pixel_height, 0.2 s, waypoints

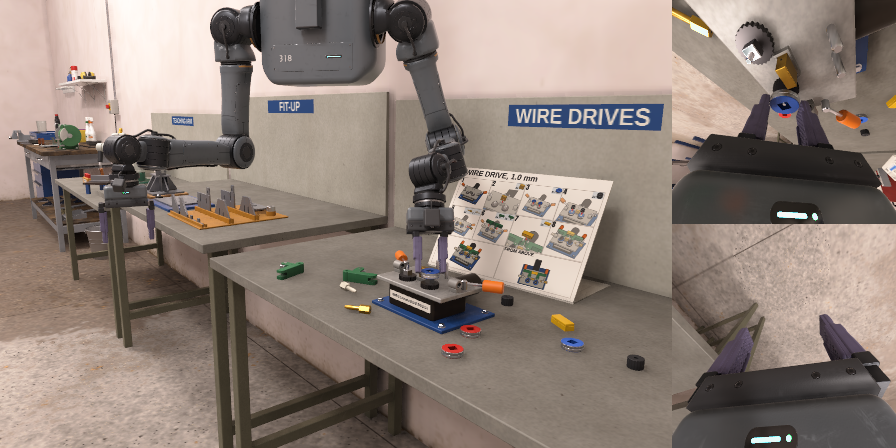R -507 305 1304, 0 100 -4, -92 -2 -40, 94. L 193 329 1096, -3 92 -40, 100 0 -5, 39. Base. Camera 442, 0 21 98, 100 1 0

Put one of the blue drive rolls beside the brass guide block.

R128235137 L429269108500500500490 B500500500
